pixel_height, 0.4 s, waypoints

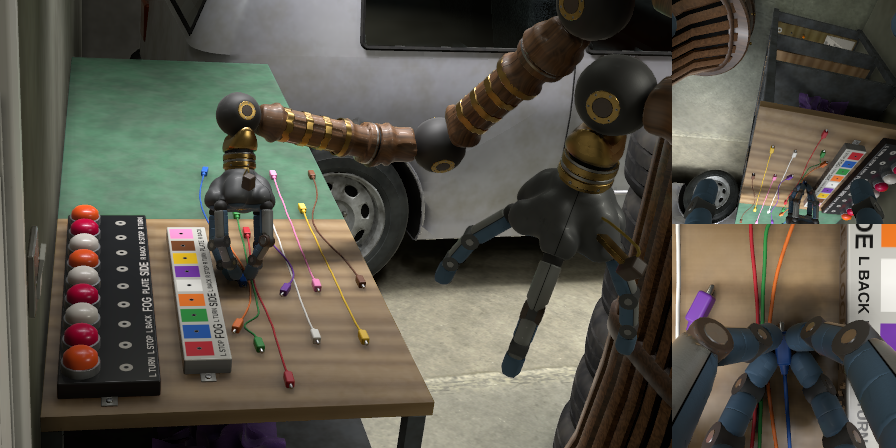R -86 857 1642, 11 85 -51, -82 37 44, 17, tips 0 -16 179, 15 0 179, 1 21 180, -20 -2 180. L 287 563 1050, -9 98 19, -35 15 -93, 195, tips 0 110 179, 110 0 179, 0 -110 179, -110 0 179. Base. Camera 885, 4 42 91, 100 -10 0

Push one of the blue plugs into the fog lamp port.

R219241077509495503486t500498500i502500500m499493498r505504499 L533305322 B500500500
